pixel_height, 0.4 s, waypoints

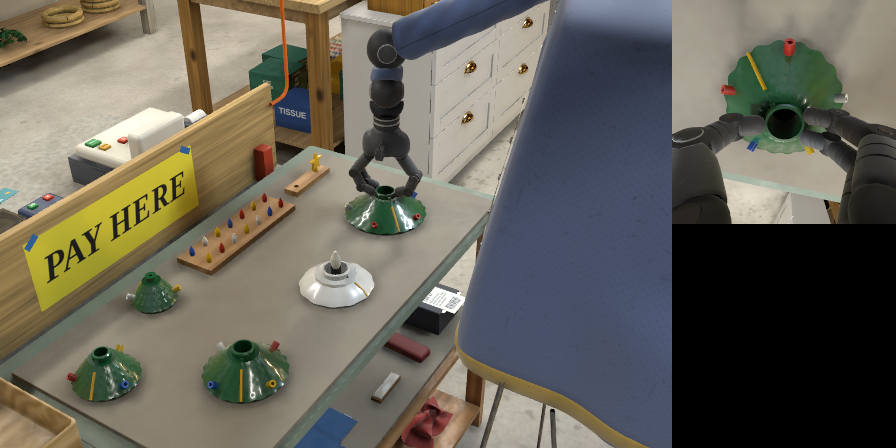R 87 997 1681, -1 100 0, -95 -1 32, 43, tips 0 -34 159, 15 32 160, -15 31 160. Base. Camera 1070, -2 54 84, 100 3 0

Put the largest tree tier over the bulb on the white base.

R385191076500500500483t500521491i500484494m500485494
